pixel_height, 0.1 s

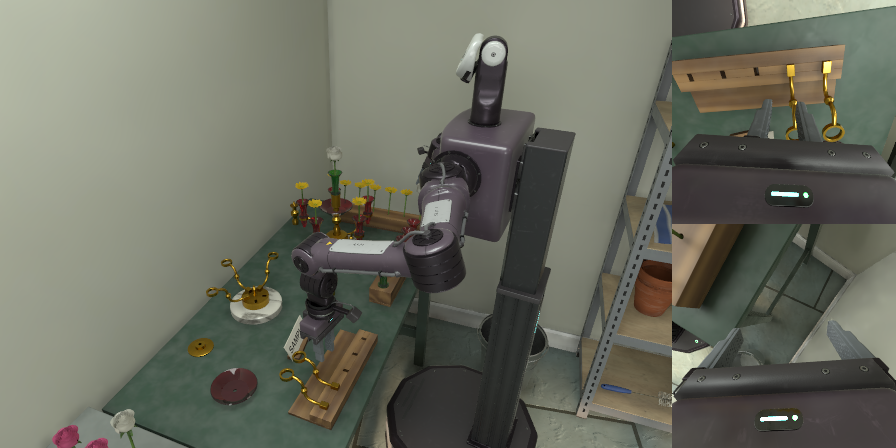R 342 894 1791, -36 93 -10, -26 0 97, 110. L -50 854 850, 3 100 -2, -57 0 -82, 30. Base. Camera 984, -1 51 86, 100 3 0

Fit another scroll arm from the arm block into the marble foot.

R424187090 L331364104500484500500 B500500500
